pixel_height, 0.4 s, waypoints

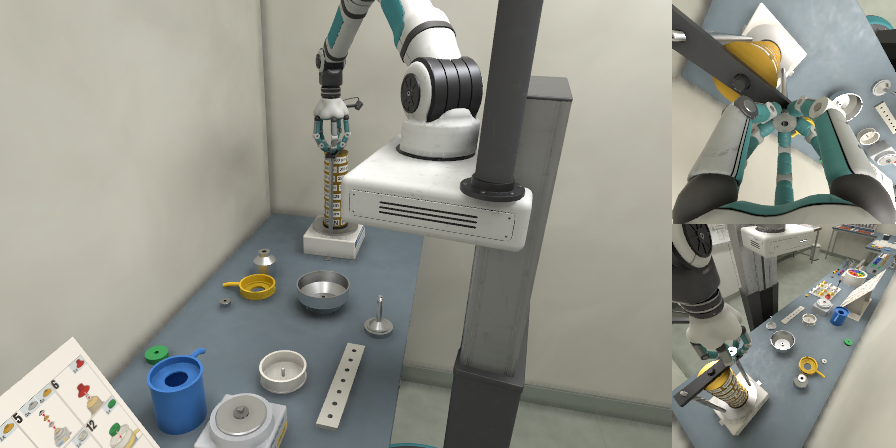R -11 374 1430, 1 100 -1, -43 0 -90, 24, tips 0 -19 147, 19 -6 147, 13 16 147, -11 17 146, -18 -6 146. Base. Camera 749, 0 41 91, 100 -1 0

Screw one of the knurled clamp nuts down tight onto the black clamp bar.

R331146374499601500485t501514493i480506488m486483487r512485490l516505491 B500500500
